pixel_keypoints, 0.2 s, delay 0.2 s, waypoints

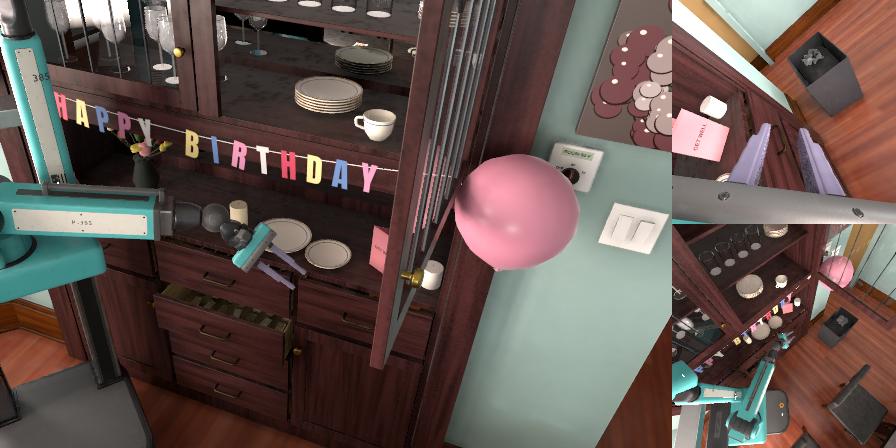R -109 145 1463, 75 60 27, -61 79 -7, 38. Camera 1948, 6 -82 -57

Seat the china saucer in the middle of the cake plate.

R429532540468545557457570562
